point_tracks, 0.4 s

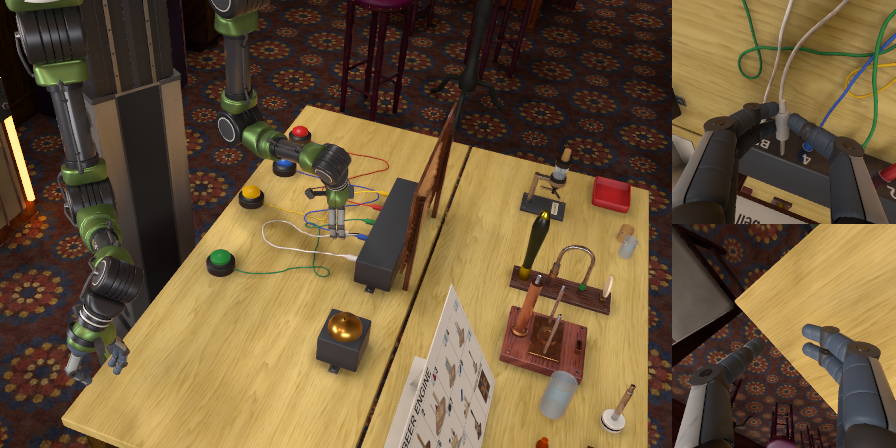R -477 299 1373, -6 76 65, 78 -37 51, 40, tips 0 -29 145, 12 28 147, -12 28 147. L 9 21 1801, 4 89 46, 14 -46 88, 8, tips 0 11 143, 12 -13 145, -12 -14 145. Base. Camera 1277, 7 -75 -65
0: (89.8, 332.0, 1.295)
1: (85.7, 377.7, 1.358)
2: (113.8, 363.5, 1.388)
3: (0.000, -0.029, 0.145)
4: (0.012, 0.028, 0.147)
5: (-0.012, 0.028, 0.147)
10: (336.7, 189.8, 1.746)
11: (339.2, 228.4, 1.813)
12: (337.7, 233.2, 1.789)
13: (0.000, 0.011, 0.143)
14: (0.012, -0.013, 0.145)
15: (-0.012, -0.014, 0.145)
base: (0.000, 0.000, 0.000)

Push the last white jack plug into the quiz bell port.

0: (89.8, 332.1, 1.295)
1: (85.7, 377.9, 1.358)
2: (113.8, 363.6, 1.388)
4: (0.012, 0.028, 0.146)
5: (-0.012, 0.028, 0.146)
10: (324.6, 215.8, 1.666)
11: (324.7, 257.8, 1.723)
12: (322.1, 261.1, 1.705)
13: (0.000, -0.015, 0.127)
14: (0.012, 0.011, 0.133)
15: (-0.012, 0.009, 0.134)
